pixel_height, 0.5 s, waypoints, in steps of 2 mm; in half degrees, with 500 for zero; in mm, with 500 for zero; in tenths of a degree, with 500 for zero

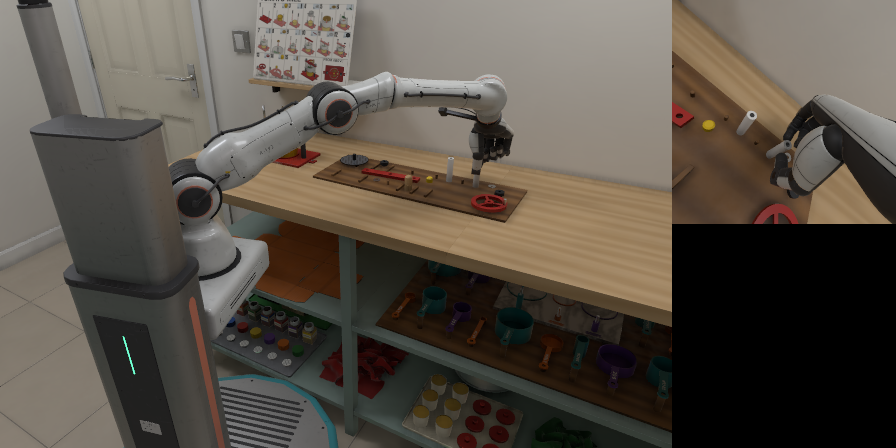R 404 577 1366, 0 100 0, 43 0 90, 13, tips 24 42 155, 25 91 157, 9 62 105, -14 57 94, -31 56 85. Base. Camera 1495, -1 48 88, 100 3 0

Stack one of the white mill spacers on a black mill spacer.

R477171458500500500499t500500500i500500500m500500500l500500500 B500500500
